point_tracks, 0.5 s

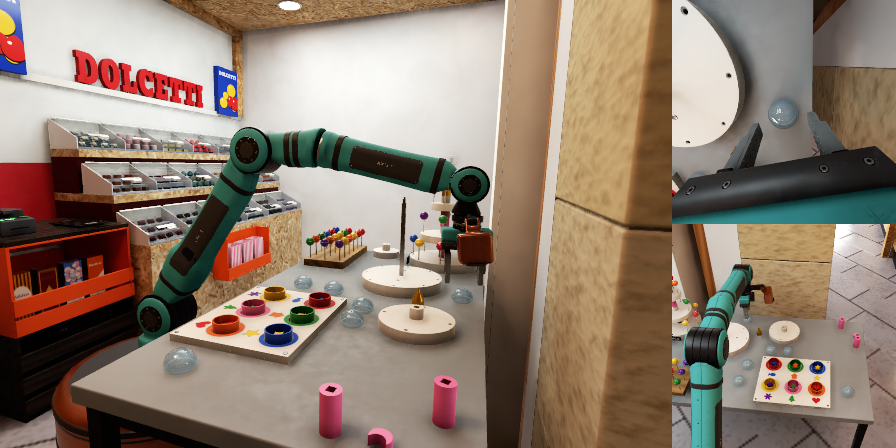R 304 130 927, -1 99 15, 98 4 -21, 64. Camera 1101, 1 -99 -15
0: (465.7, 227.9, 0.909)
1: (444.4, 276.3, 0.936)
2: (481.1, 278.9, 0.919)

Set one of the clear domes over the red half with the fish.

0: (465.1, 233.4, 0.911)
1: (443.8, 281.6, 0.938)
2: (480.4, 284.4, 0.920)
